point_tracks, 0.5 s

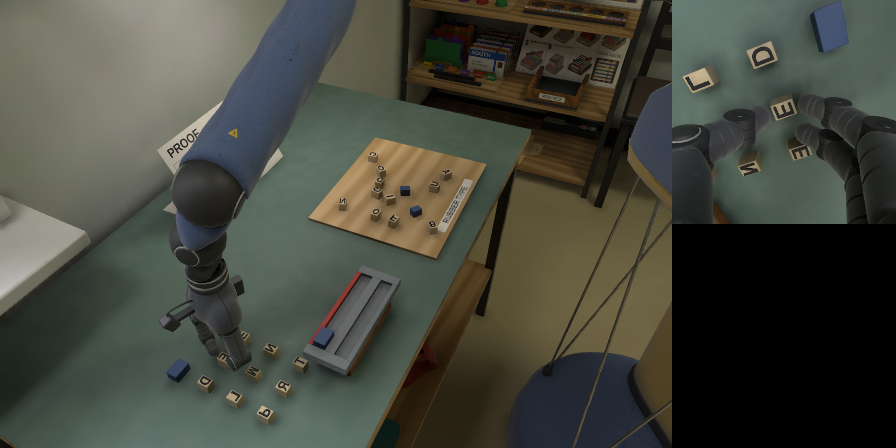R -185 215 923, 1 74 67, -61 -53 59, 24, tips 0 -24 177, 15 22 178, -15 22 178. Camera 797, -4 -75 -66
0: (214.2, 304.6, 0.843)
1: (232.1, 358.5, 0.910)
2: (219.4, 341.2, 0.937)
3: (0.000, -0.024, 0.177)
4: (0.015, 0.022, 0.178)
5: (-0.015, 0.022, 0.178)

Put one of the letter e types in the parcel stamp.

0: (215.5, 306.1, 0.846)
1: (231.6, 357.9, 0.916)
2: (221.6, 344.3, 0.937)
3: (0.000, -0.019, 0.177)
4: (0.015, 0.017, 0.178)
5: (-0.015, 0.017, 0.178)
